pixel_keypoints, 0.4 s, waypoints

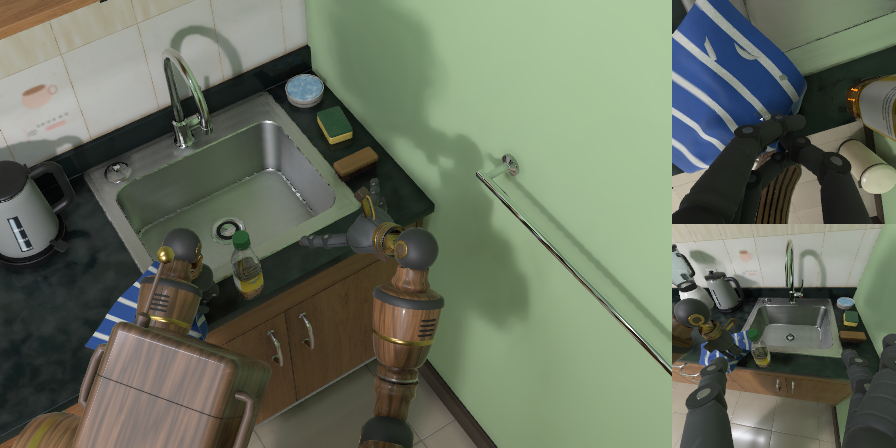R 1 -9 1736, -59 -22 78, 74 -55 40, 126, tips 0 -76 145, 23 103 129, 0 74 146, -23 102 129. L -301 168 1973, 1 53 85, 99 -15 8, 0, tips 0 4 142, 23 12 140, 0 -10 149, -23 14 139. Camera 1884, -3 -61 -79

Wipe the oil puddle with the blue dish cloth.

R538514500t500500500i500499500m500499500r500500500 L350583507364622507355624507t500478485i500500499m500523490r500500500
